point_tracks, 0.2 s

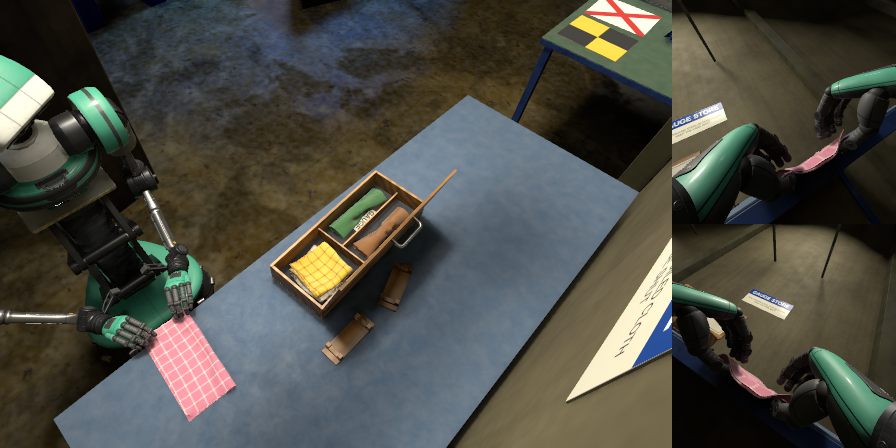R -541 329 1262, 86 49 17, 39 -41 -83, 21, tips 15 28 124, 21 64 125, 4 62 125, -13 62 122, -28 62 109. L -474 272 1302, 27 95 -15, -15 20 97, 17, tips 15 -30 125, 21 -62 126, 4 -62 125, -12 -61 122, -27 -68 109. Base. Camera 2069, 2 -57 -82
0: (111.1, 316.9, 1.242)
1: (149.6, 336.8, 1.279)
2: (150.1, 334.1, 1.245)
3: (0.015, 0.028, 0.124)
4: (0.021, 0.064, 0.125)
5: (0.004, 0.062, 0.125)
6: (-0.013, 0.062, 0.122)
7: (-0.028, 0.062, 0.109)
10: (169.2, 274.6, 1.320)
11: (178.9, 313.1, 1.320)
12: (176.4, 313.2, 1.284)
13: (0.015, -0.030, 0.125)
14: (0.021, -0.062, 0.126)
15: (0.004, -0.062, 0.125)
16: (-0.012, -0.061, 0.122)
17: (-0.027, -0.068, 0.109)
base: (0.000, 0.000, 0.000)

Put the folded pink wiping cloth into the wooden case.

0: (111.0, 316.9, 1.244)
1: (149.5, 336.4, 1.278)
2: (149.9, 334.3, 1.251)
3: (0.015, 0.033, 0.124)
4: (0.021, 0.059, 0.125)
5: (0.004, 0.057, 0.125)
6: (-0.013, 0.057, 0.122)
7: (-0.028, 0.057, 0.109)
10: (169.2, 274.8, 1.323)
11: (178.6, 313.3, 1.318)
12: (176.7, 313.4, 1.291)
13: (0.015, -0.035, 0.125)
14: (0.021, -0.057, 0.126)
15: (0.004, -0.058, 0.125)
16: (-0.012, -0.055, 0.122)
17: (-0.027, -0.063, 0.109)
